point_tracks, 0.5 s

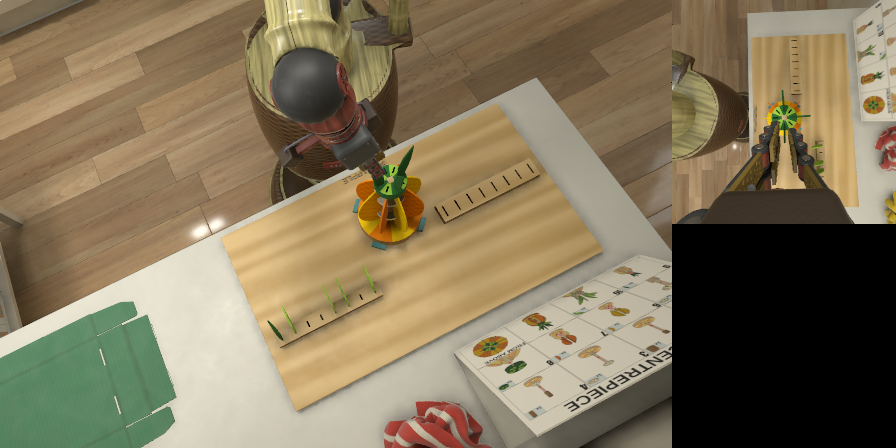R 60 -95 819, 32 20 93, 45 83 -34, 13. Camera 1028, -8 -33 -94
0: (350.3, 136.5, 0.708)
1: (367.5, 155.3, 0.825)
2: (377.2, 171.6, 0.814)

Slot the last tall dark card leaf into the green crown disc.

0: (315.6, 143.8, 0.653)
1: (344.9, 167.1, 0.766)
2: (348.5, 187.1, 0.755)
